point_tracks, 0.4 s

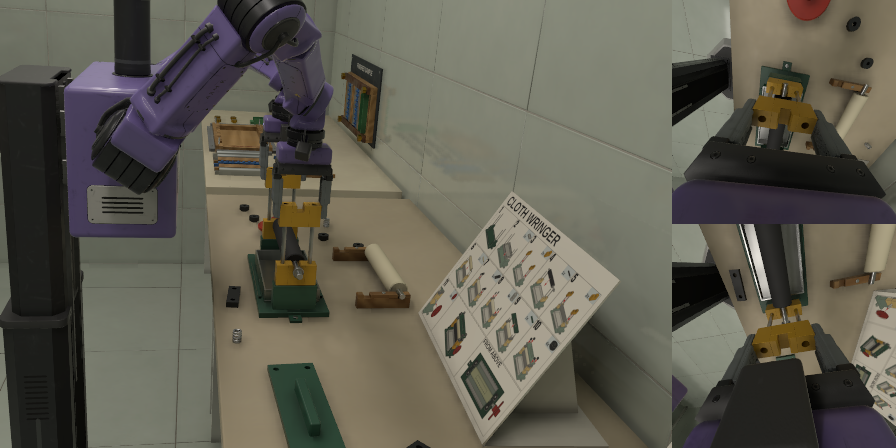R -67 -26 1297, -8 94 32, 98 2 21, 75. L -115 -109 1528, -9 94 32, 98 2 21, 75. Base. Camera 605, 8 -94 -32
0: (303.5, 145.4, 1.258)
1: (273.1, 208.6, 1.287)
2: (324.3, 209.6, 1.307)
10: (285.9, 117.9, 1.490)
11: (303.9, 173.5, 1.538)
12: (260.3, 171.9, 1.518)
base: (0.000, 0.000, 0.000)

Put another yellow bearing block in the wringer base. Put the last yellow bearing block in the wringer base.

0: (302.0, 158.2, 1.265)
1: (274.5, 220.7, 1.295)
2: (320.2, 221.5, 1.313)
10: (285.2, 128.9, 1.497)
11: (300.9, 183.7, 1.544)
12: (262.1, 182.4, 1.526)
